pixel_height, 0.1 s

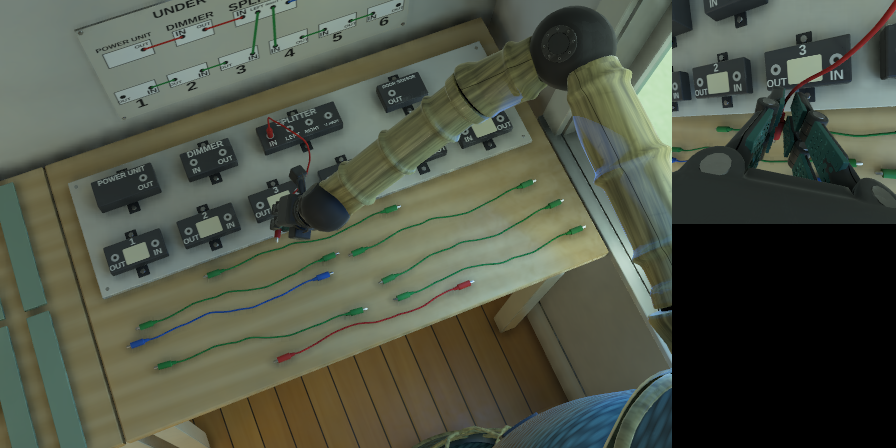R -101 1480 571, -39 89 25, 92 40 0, 11. Camera 1571, 0 94 35, 100 0 0

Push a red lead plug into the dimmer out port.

R272207099521491515489
